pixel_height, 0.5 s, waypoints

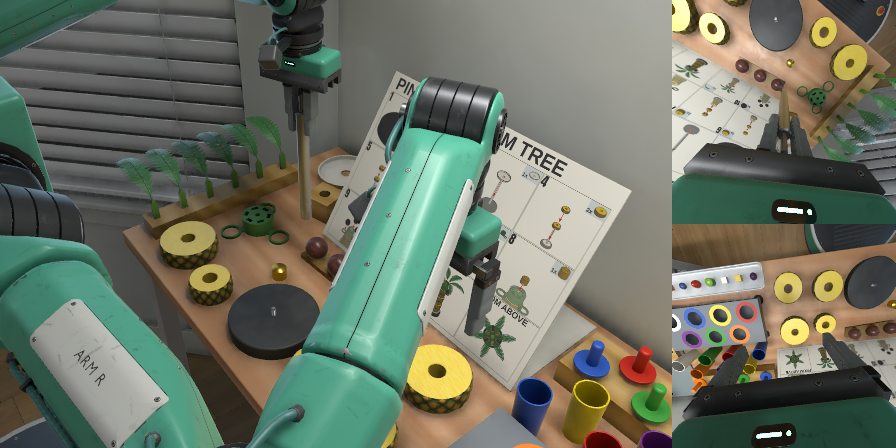R 106 484 503, 0 100 0, -65 0 76, 110. L -49 471 852, 1 100 0, -85 0 52, 18. Camera 727, 0 61 79, 100 0 0

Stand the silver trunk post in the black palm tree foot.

R430290243500500500500 L272179243499454500490
